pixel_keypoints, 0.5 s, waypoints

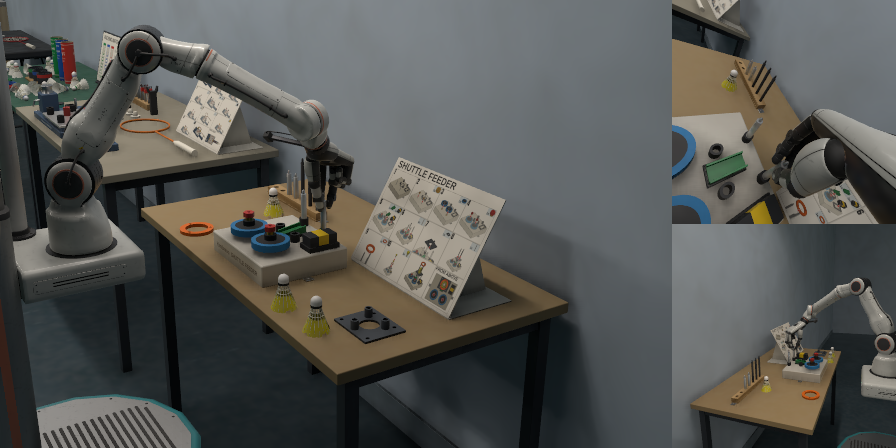R -36 -57 2230, 1 93 37, 37 -35 86, 4, tips 22 53 176, 34 77 178, 8 80 178, -15 61 80, -31 59 72. Base. Camera 875, 0 -94 -35

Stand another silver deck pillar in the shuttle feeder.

R485409502485475504486472501t501509498i498495498m500494497r501500500l501500500 B500500500
